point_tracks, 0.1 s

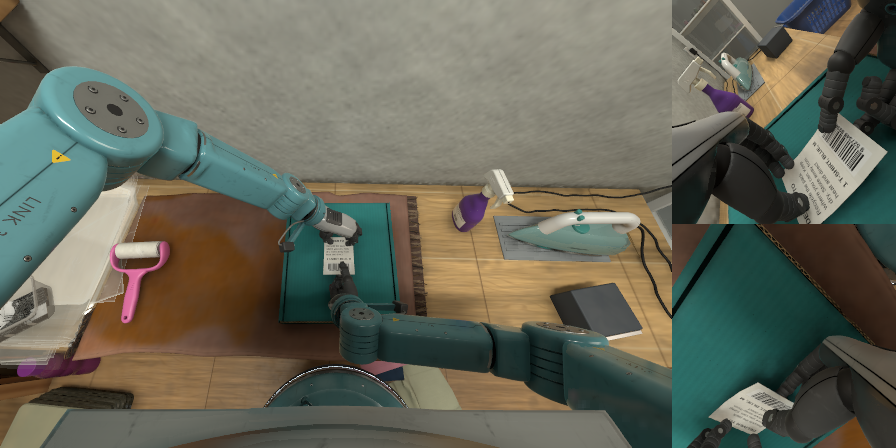R 12 113 634, -7 -71 70, -27 69 67, 5, tips 15 33 124, 15 61 126, 6 44 74. L 8 43 672, 0 42 91, -100 0 -1, 29, tips 15 -25 125, 21 -69 125, 4 -69 126. Base. Head 0 65. Camera 725, 0 -42 -91
0: (344.7, 317.9, 0.549)
1: (341.3, 266.9, 0.625)
2: (338.4, 272.9, 0.642)
3: (0.015, 0.033, 0.124)
4: (0.015, 0.061, 0.126)
5: (0.006, 0.044, 0.074)
10: (339.1, 219.5, 0.563)
11: (328.6, 240.0, 0.672)
12: (348.0, 239.9, 0.672)
13: (0.015, -0.025, 0.125)
14: (0.021, -0.069, 0.125)
15: (0.004, -0.069, 0.126)
base: (0.000, 0.000, 0.000)
head: (0.002, 1.136)

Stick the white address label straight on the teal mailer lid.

0: (344.8, 317.8, 0.549)
1: (341.4, 266.8, 0.625)
2: (338.5, 272.8, 0.642)
3: (0.015, 0.032, 0.124)
4: (0.015, 0.062, 0.126)
5: (0.006, 0.044, 0.073)
10: (339.1, 223.0, 0.572)
11: (328.6, 242.6, 0.680)
12: (347.9, 242.5, 0.681)
15: (0.004, -0.069, 0.125)
head: (0.005, 1.136)
